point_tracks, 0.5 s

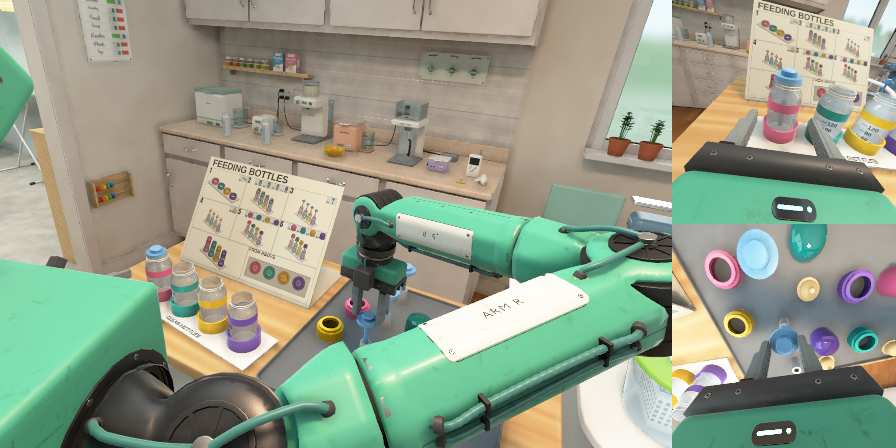R 62 169 759, -6 91 42, 83 27 -48, 40. L -441 127 881, 55 -23 81, 83 29 -48, 76. Base. Camera 585, 6 -91 -42
0: (373.6, 256.6, 0.709)
1: (354.1, 305.5, 0.774)
2: (381.5, 317.6, 0.745)
10: (77.7, 301.7, 0.784)
11: (148.7, 288.5, 0.858)
12: (123.1, 272.9, 0.903)
base: (0.000, 0.000, 0.000)

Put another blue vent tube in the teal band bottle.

0: (374.4, 257.5, 0.709)
1: (355.1, 306.5, 0.773)
2: (380.7, 318.0, 0.746)
10: (77.6, 301.7, 0.784)
11: (148.6, 288.5, 0.857)
12: (123.1, 272.9, 0.903)
